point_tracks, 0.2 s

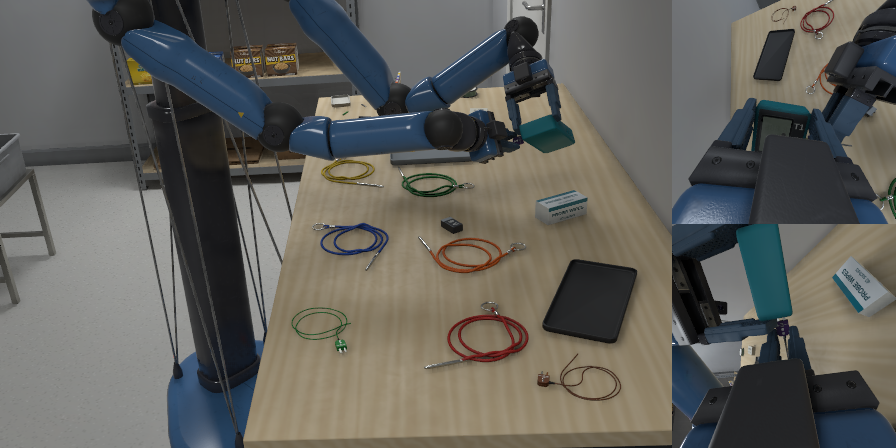R 363 -171 1648, 72 4 69, 18 96 -24, 15. L 406 -210 1597, 4 89 -45, -83 28 49, 72. Base. Camera 773, -8 -89 -45
0: (474.5, 134.5, 1.564)
1: (506.9, 133.1, 1.652)
2: (510.8, 148.9, 1.643)
10: (526.7, 71.8, 1.652)
11: (514.1, 127.2, 1.620)
12: (557.2, 111.5, 1.575)
base: (0.000, 0.000, 0.000)

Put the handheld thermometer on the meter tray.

0: (475.9, 134.2, 1.563)
1: (509.3, 136.0, 1.648)
2: (511.6, 144.9, 1.643)
10: (526.3, 71.5, 1.652)
11: (516.0, 126.0, 1.617)
12: (554.5, 112.1, 1.578)
